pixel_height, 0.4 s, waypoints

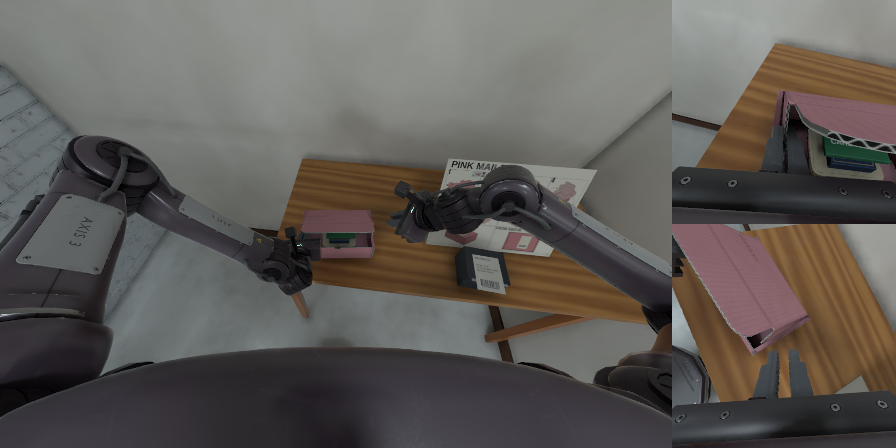R 153 485 350, -31 81 49, 46 -32 83, 10. L -101 601 381, -2 47 88, 100 -4 4, 2. Base. Head 0 55. Camera 711, 0 82 57, 100 0 0

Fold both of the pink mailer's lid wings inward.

R383215238486472465495 L303232110500500500502 B500500500 E499500
